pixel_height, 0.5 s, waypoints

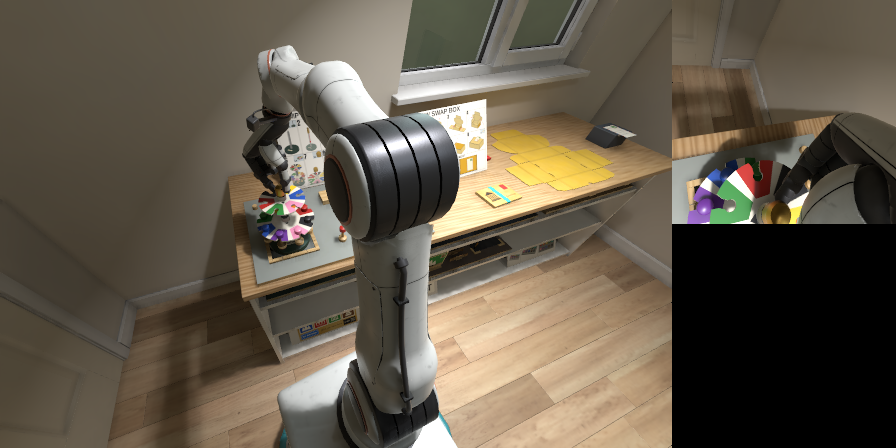R -161 451 577, 28 95 -15, -85 31 43, 11, tips 21 43 176, 22 88 178, 9 62 97, -14 58 85, -30 57 77. Camera 688, 0 72 69, 100 0 0

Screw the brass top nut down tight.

R278186237501592500489t503517495i502485495m500501493r499501495l500501496
